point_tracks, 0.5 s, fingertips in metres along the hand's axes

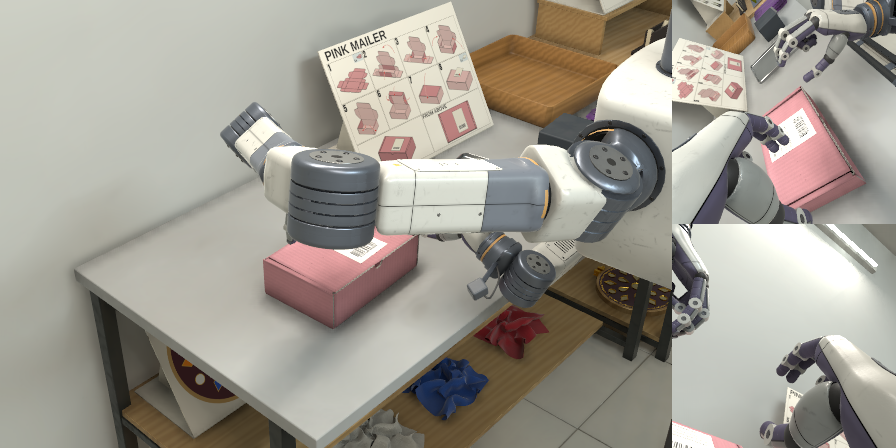R 136 -28 1538, -74 -12 66, -14 -94 -32, 52, tips 15 13 124, 23 81 125, 7 81 125, -10 40 66, -21 39 59. L -40 -1 1440, -1 83 55, -63 43 -65, 73, tips 15 -3 125, 24 -91 125, 6 -91 125, -10 -40 66, -21 -39 59. Base. Camera 967, 0 -84 -54
0: (475.5, 214.3, 1.459)
1: (417.8, 226.4, 1.550)
2: (413.0, 186.1, 1.527)
3 thumb: (0.015, 0.013, 0.124)
4 index: (0.023, 0.081, 0.125)
5 middle: (0.007, 0.081, 0.125)
6 ring: (-0.010, 0.040, 0.066)
7 little: (-0.021, 0.039, 0.059)
10: (309.4, 156.1, 1.374)
11: (290.4, 235.2, 1.410)
12: (328.5, 210.0, 1.471)
13 thumb: (0.015, -0.003, 0.125)
14 index: (0.024, -0.091, 0.125)
15 middle: (0.006, -0.091, 0.125)
16 ring: (-0.010, -0.040, 0.066)
17 little: (-0.021, -0.039, 0.059)
base: (0.000, 0.000, 0.000)

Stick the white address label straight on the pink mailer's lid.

done
